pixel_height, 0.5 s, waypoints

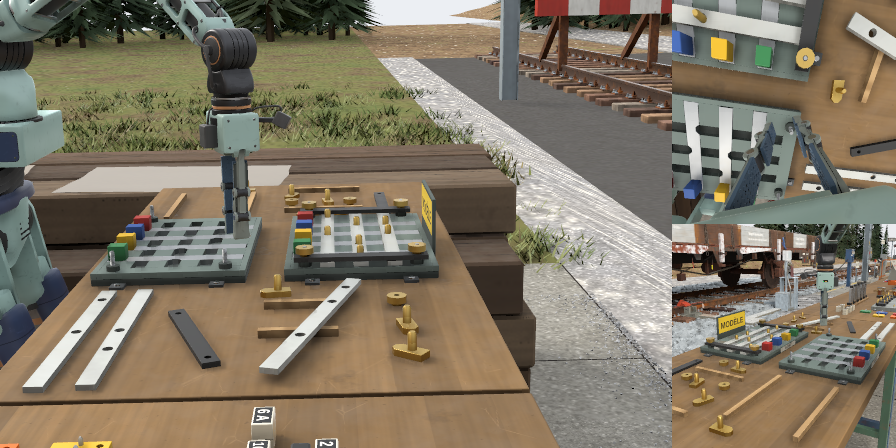R -171 346 1452, 0 100 -1, 41 -1 -91, 34. Base. Camera 439, -1 24 97, 100 2 0

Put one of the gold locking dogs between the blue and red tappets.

R275197092501445501500 B500500500
